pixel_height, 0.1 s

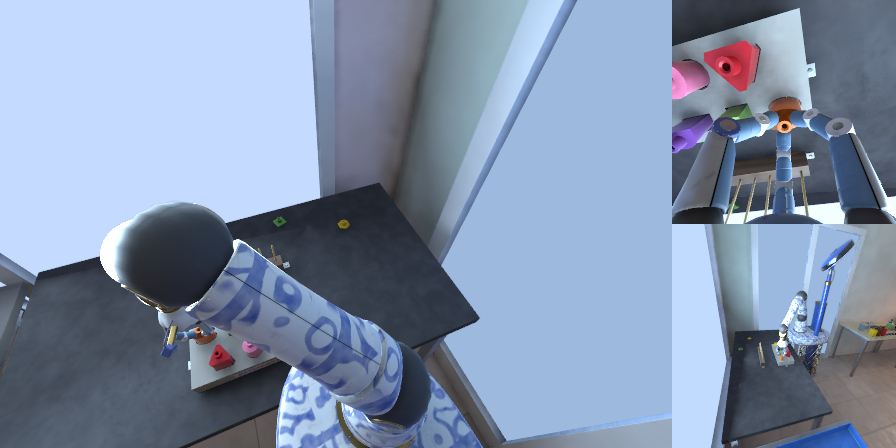R -339 698 264, 1 100 -3, -93 2 37, 16, tips 0 -16 146, 14 9 146, -14 8 145. Base. Camera 802, 0 75 66, 100 0 0

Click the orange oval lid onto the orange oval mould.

R195323128500500500512t500494500i505503500m495503501 B500500500
